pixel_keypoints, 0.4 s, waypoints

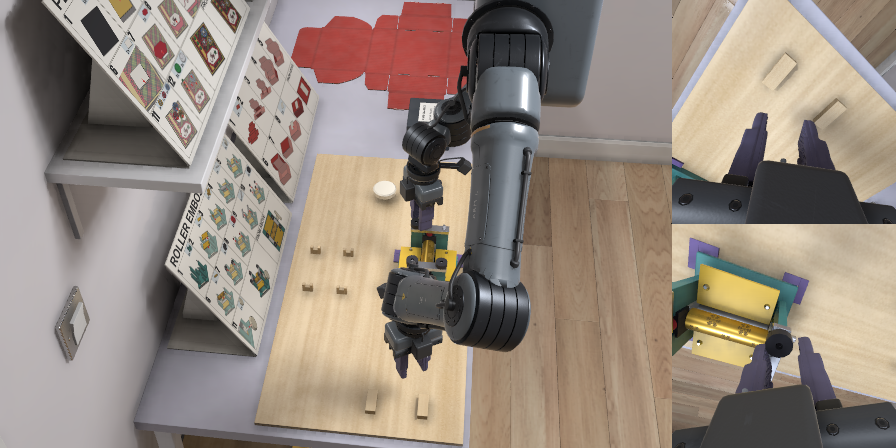R 184 -12 1930, 4 71 70, -37 -65 67, 29. L 142 265 1682, 3 71 70, -93 28 -25, 32. Base. Camera 1498, -3 -71 -71

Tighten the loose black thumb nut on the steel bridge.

R579432498583503499574485497 L576649500 B500500500
